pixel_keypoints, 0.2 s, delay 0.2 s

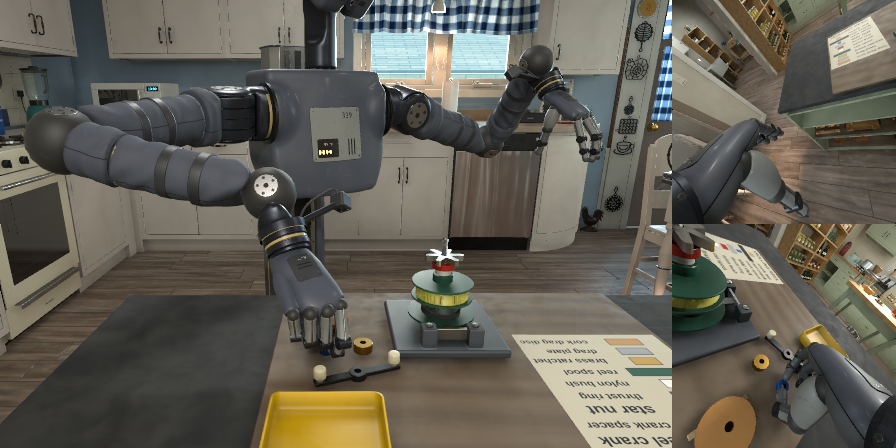R -13 166 596, 6 95 31, 50 24 -83, 6, tips 18 32 107, 18 60 109, 6 45 62, -10 42 56, -22 42 51. L 499 -156 1000, 0 96 28, -51 -24 83, 96, tips 15 12 123, 21 -106 124, 4 -106 125, -13 -107 122, -28 -104 102. Base. Camera 344, 0 -96 -28

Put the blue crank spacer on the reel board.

R482562500483679504495695497t500497500i500503500m500499501r500500500l500500501 L732309500 B500500500
